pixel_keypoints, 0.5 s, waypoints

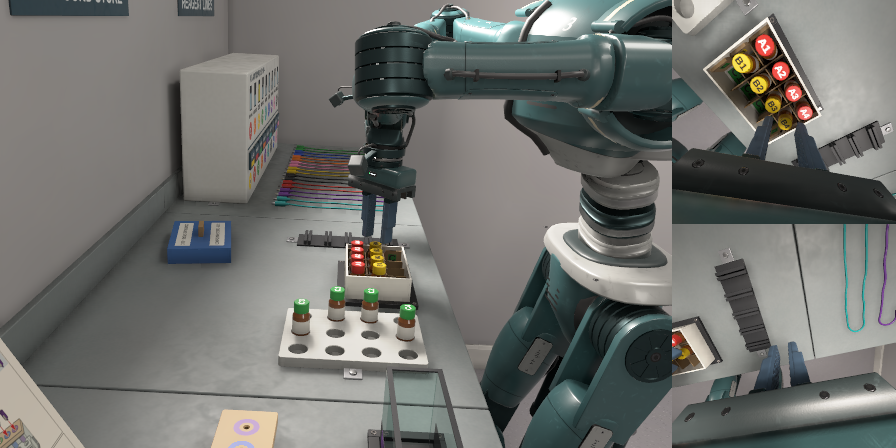R 78 -114 1237, -4 94 33, 2 -33 95, 13. L 71 15 1043, -6 94 32, -69 -27 67, 32. Base. Camera 426, 5 -95 -32

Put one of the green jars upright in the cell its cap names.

R541327500 L513439316494549328521568318 B500500500
